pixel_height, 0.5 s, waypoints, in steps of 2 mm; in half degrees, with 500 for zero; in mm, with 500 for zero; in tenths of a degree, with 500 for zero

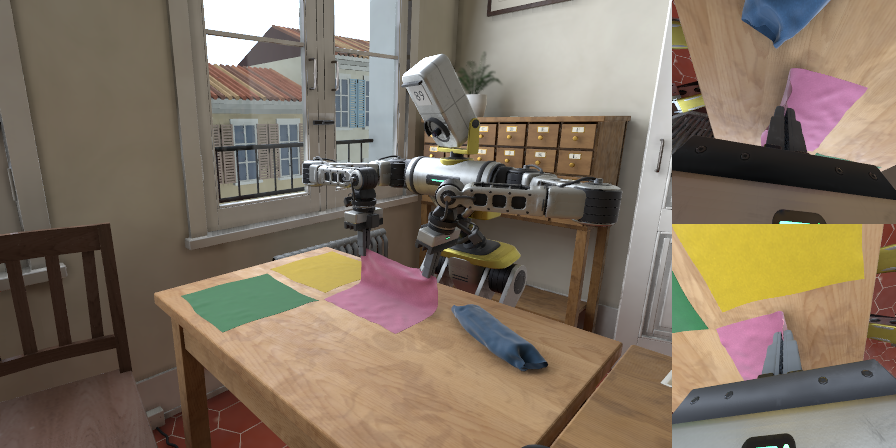R 77 366 1148, 0 100 -1, 74 0 68, 2. L 226 368 979, -16 97 18, -73 0 -68, 2. Base. Camera 1210, 0 24 97, 100 1 0

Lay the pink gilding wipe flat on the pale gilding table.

R379263394501500500498 L442284394491501490503 B500500500
